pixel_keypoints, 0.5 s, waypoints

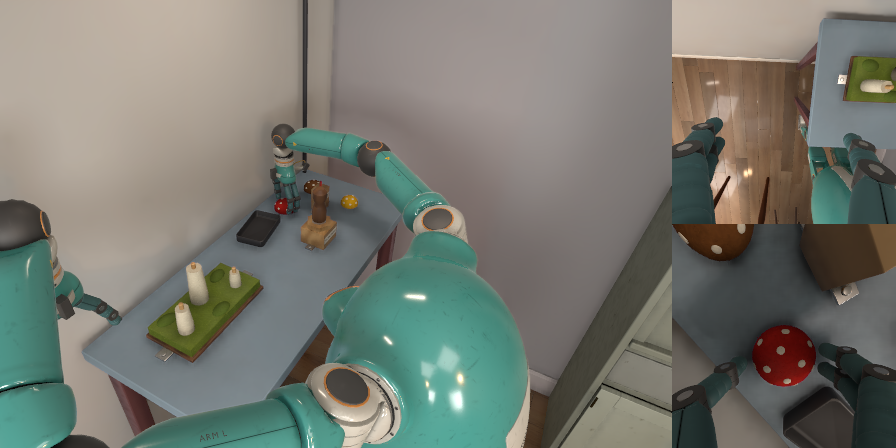R -164 -71 1468, -5 80 60, 54 53 -65, 78, tips 0 -49 146, 12 46 147, -12 45 147. L -398 191 687, -5 79 61, 48 -52 71, 126, tips 0 75 145, 12 -74 147, -12 -74 147. Base. Camera 865, 5 -79 -61

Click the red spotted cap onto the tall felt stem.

R448420502443458498455477505t500505500i500490500m500492500 L212605501278639500192742500 B500499500
